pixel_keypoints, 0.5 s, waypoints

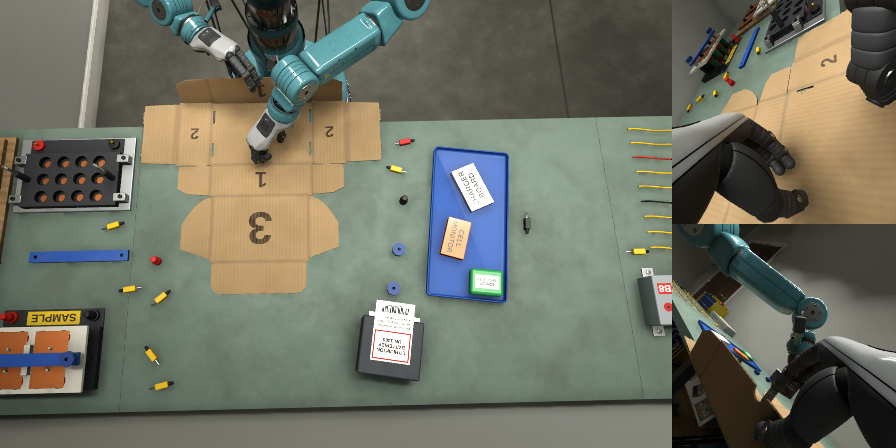R -190 -312 1033, 49 64 59, 52 33 -79, 44, tips 17 15 125, 21 74 125, 4 74 125. L -144 -177 1062, 10 16 98, 75 -67 3, 28, tips 16 -24 124, 21 -66 125, 4 -69 126. Base. Camera 1007, 0 -24 -97

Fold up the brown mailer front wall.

R380256489408323490418329499t496511499i500500500m500500500 L423356512447371510428396511t500500500i501483502m499496501 B500500500
